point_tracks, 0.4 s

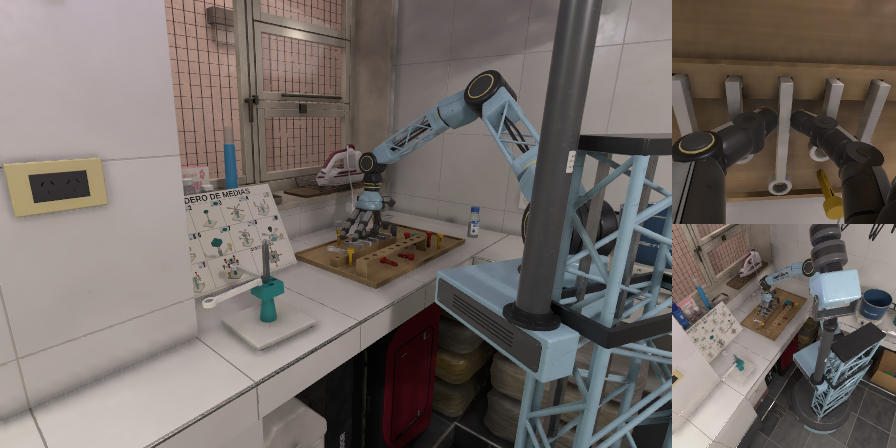R 129 48 1488, -3 99 16, -68 10 -73, 9, tips 0 -17 176, 30 125 157, 0 15 178, -30 125 157. Base. Camera 503, 1 -96 -27
0: (370.1, 204.3, 1.469)
1: (371.0, 234.9, 1.499)
2: (366.3, 235.9, 1.478)
3: (0.000, -0.017, 0.176)
4: (0.030, 0.125, 0.157)
5: (0.000, 0.015, 0.178)
6: (-0.030, 0.125, 0.157)
base: (0.000, 0.000, 0.000)

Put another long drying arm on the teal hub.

0: (370.2, 203.3, 1.468)
1: (370.4, 234.1, 1.495)
2: (367.2, 234.7, 1.480)
3: (0.000, -0.001, 0.169)
4: (0.030, 0.118, 0.163)
5: (0.000, -0.009, 0.167)
6: (-0.030, 0.118, 0.163)
